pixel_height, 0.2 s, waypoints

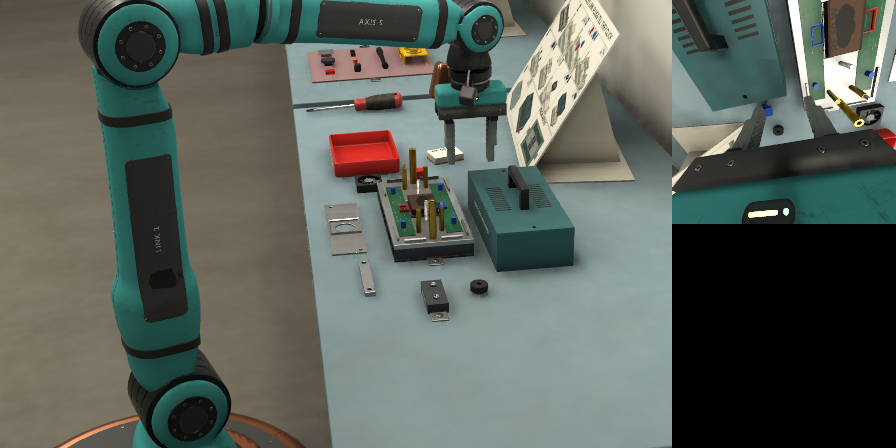R 188 693 1682, 0 100 0, -100 0 -7, 55. Base. Camera 782, -2 43 90, 100 5 0

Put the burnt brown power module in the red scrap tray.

R444164091500500500500 B500499500
